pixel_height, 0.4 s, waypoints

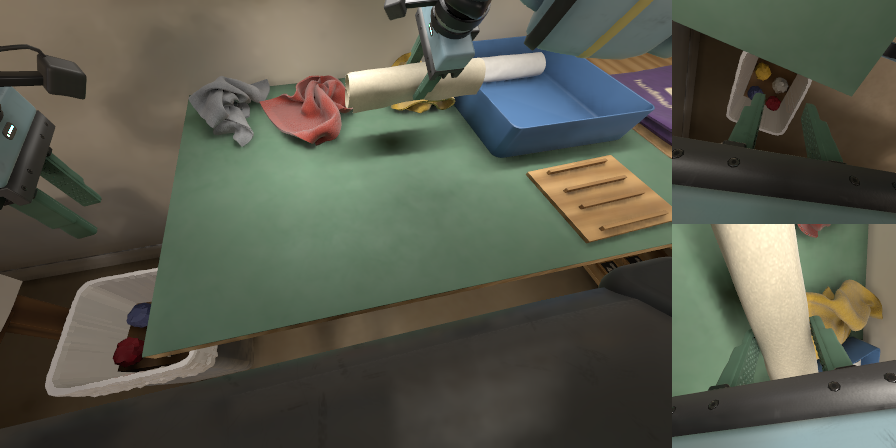R 150 251 478, -8 89 44, -18 -45 87, 53. L -302 246 172, -1 100 -1, 37 0 -93, 40. Base. Head -12 58. Camera 394, 0 85 53, 100 0 0

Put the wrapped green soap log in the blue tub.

R416076145500500500496 L082210148 B500495500 E500500
